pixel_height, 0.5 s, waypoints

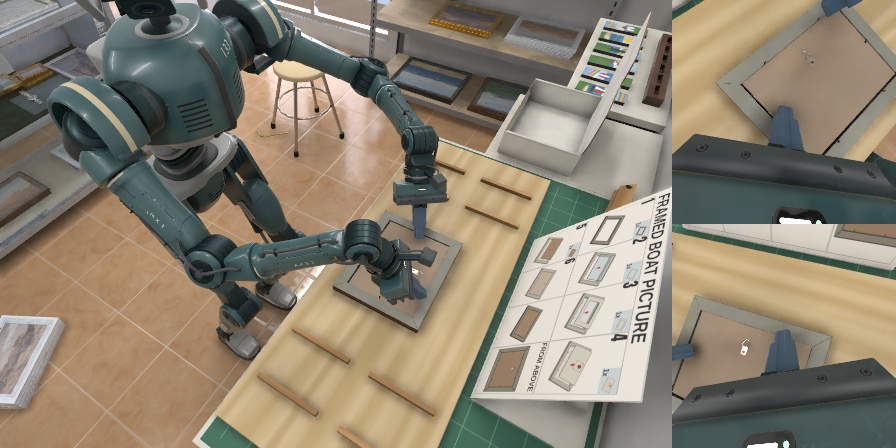R 156 737 417, 57 82 -2, -4 1 -100, 0. L 178 753 581, 4 82 -57, -100 0 -7, 0. Base. Camera 792, -1 78 63, 100 2 0

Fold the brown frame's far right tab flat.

R420292042501515513500 L418233033501502501500 B500500500
